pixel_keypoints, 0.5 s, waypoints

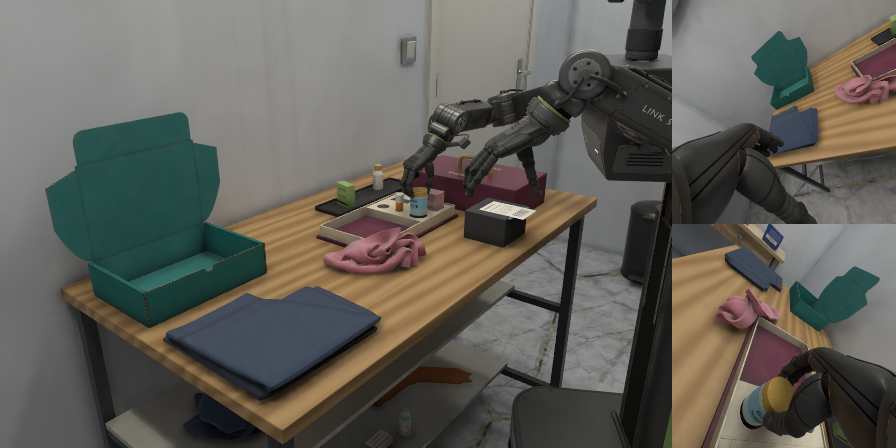R 214 -84 1511, 3 93 37, -90 18 -40, 36, tips 13 15 104, 20 64 105, 5 63 105, -9 35 47, -18 35 43. L 260 -54 912, 3 93 37, 98 5 -20, 81, tips 13 10 103, 18 -89 104, 3 -90 105, -11 -90 102, -24 -88 86. Base. Camera 1376, -3 -93 -36

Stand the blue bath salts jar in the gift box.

R583383501588449500574452504t501517496i499491498m499492498r500500500l500500500 L671332500 B500500500
